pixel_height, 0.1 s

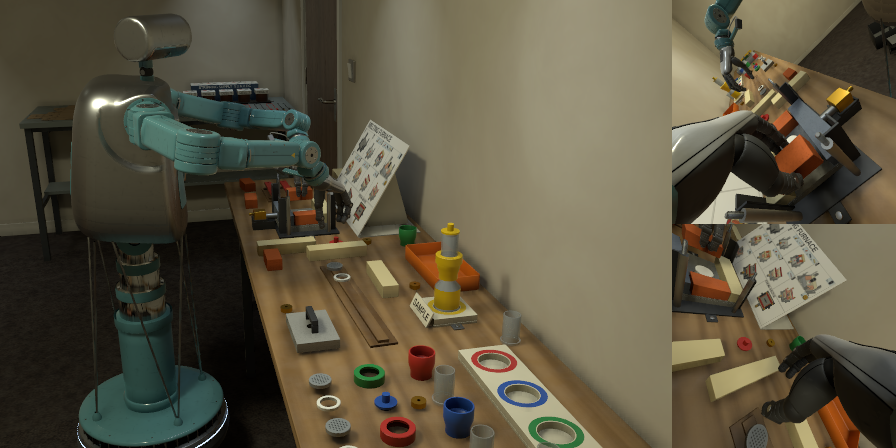R -15 579 1719, 2 100 -3, 72 0 70, 49, tips 15 15 125, 21 79 126, 4 79 125. L -119 606 2095, 0 100 0, -22 0 98, 35, tips 15 -21 124, 21 -71 125, 4 -71 125. Base. Camera 699, 0 32 95, 100 1 0

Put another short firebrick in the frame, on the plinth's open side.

R345227111501520501499t500500500i500501500m500500500 L298189093500500500485t502481496i499511497m500507497
